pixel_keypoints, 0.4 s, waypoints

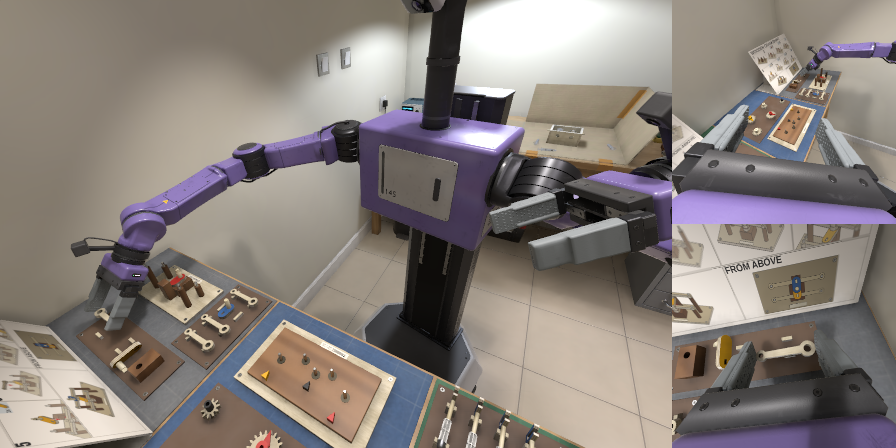R -496 194 640, -36 93 -8, -84 -29 46, 81. L 204 12 331, -92 31 22, 12 -31 94, 94. Base. Camera 537, -7 -82 -57

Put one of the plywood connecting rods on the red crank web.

R319499500312589511289567504 L806459501 B500500500
